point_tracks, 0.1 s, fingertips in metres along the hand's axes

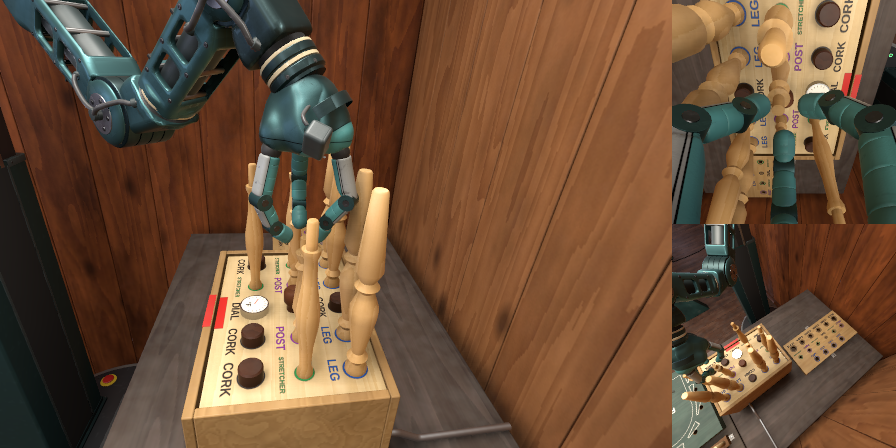R -40 2 403, -8 90 44, -94 -22 27, 26, tips 0 -21 152, 18 11 152, -19 11 152. Base. Camera 557, 8 -90 -44
0: (304.7, 118.2, 0.350)
1: (318.9, 228.8, 0.396)
2: (282.7, 220.1, 0.409)
3 thumb: (0.000, -0.021, 0.152)
4 index: (0.018, 0.011, 0.152)
5 middle: (-0.019, 0.011, 0.152)
base: (0.000, 0.000, 0.000)

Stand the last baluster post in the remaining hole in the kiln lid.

0: (278.1, 100.0, 0.346)
1: (303.7, 215.0, 0.391)
2: (253.9, 204.5, 0.407)
3 thumb: (0.000, -0.032, 0.152)
4 index: (0.027, 0.016, 0.152)
5 middle: (-0.028, 0.016, 0.152)
